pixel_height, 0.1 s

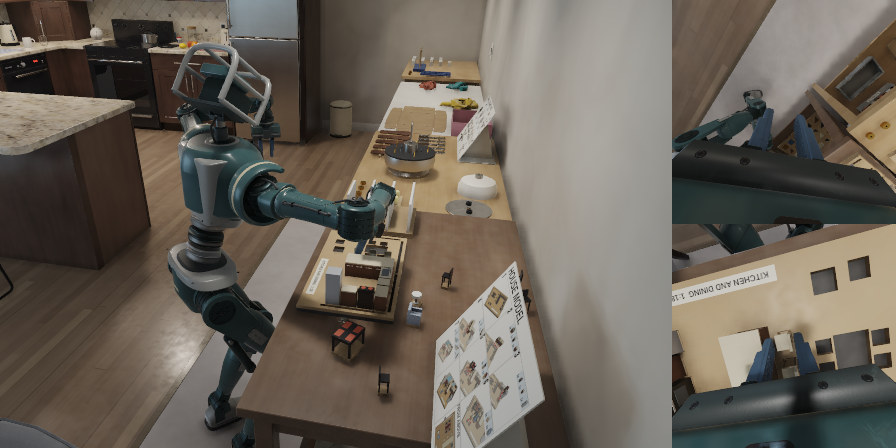R 82 785 1349, -31 95 6, 19 1 98, 28. L -269 667 1907, -1 100 1, 96 1 27, 30. Base. Camera 855, 1 46 89, 100 -1 0

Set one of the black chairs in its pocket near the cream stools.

R361243096500500500500 L266153188 B500500500
